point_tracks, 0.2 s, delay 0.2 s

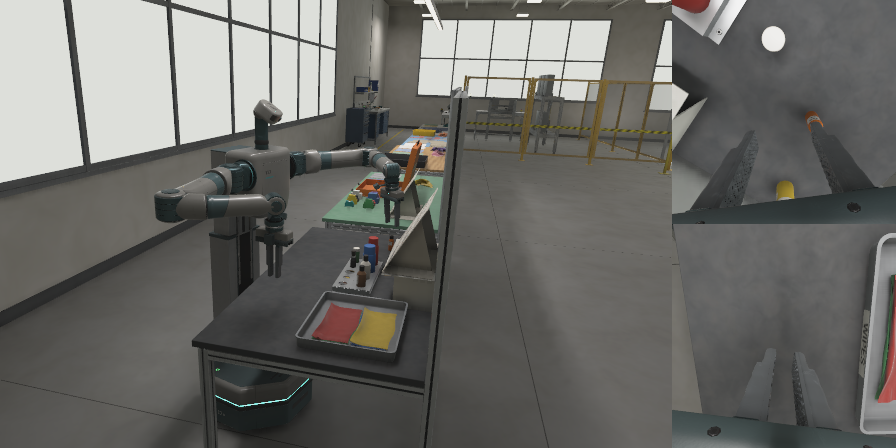R -223 178 1715, -4 96 29, 91 15 -38, 20. L 277 -9 2333, 5 94 34, -53 -26 81, 63. Base. Camera 832, 3 -96 -29
0: (273.4, 240.8, 1.680)
1: (268.7, 271.2, 1.722)
2: (278.2, 273.3, 1.707)
10: (391.0, 197.7, 2.293)
11: (386.1, 219.0, 2.366)
12: (396.6, 223.3, 2.299)
base: (0.000, 0.000, 0.000)

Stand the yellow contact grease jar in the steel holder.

0: (273.4, 240.8, 1.680)
1: (268.7, 271.1, 1.722)
2: (278.2, 273.3, 1.707)
10: (407.8, 200.4, 2.350)
11: (405.2, 220.9, 2.427)
12: (412.5, 225.6, 2.352)
